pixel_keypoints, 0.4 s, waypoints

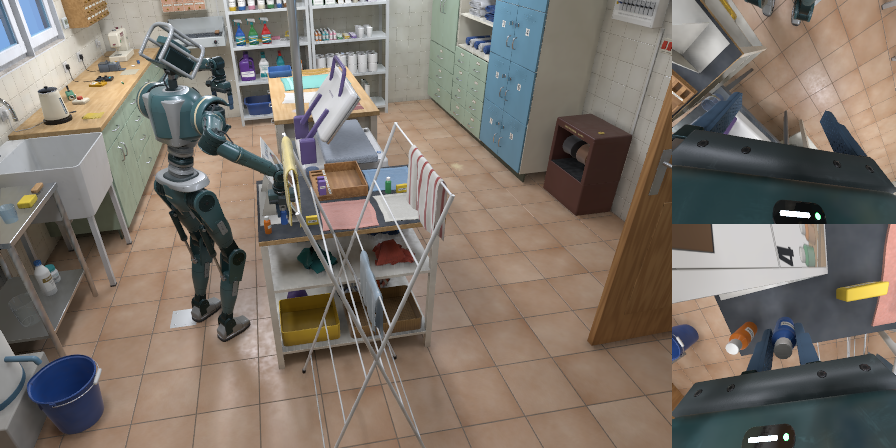R -228 -44 2087, 1 78 62, 99 -11 12, 29. L -576 -610 2464, 4 85 52, -78 -30 55, 110. Base. Camera 1134, -4 -85 -52

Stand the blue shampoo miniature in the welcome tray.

R455436494452471495461470494 L384287500 B500500500
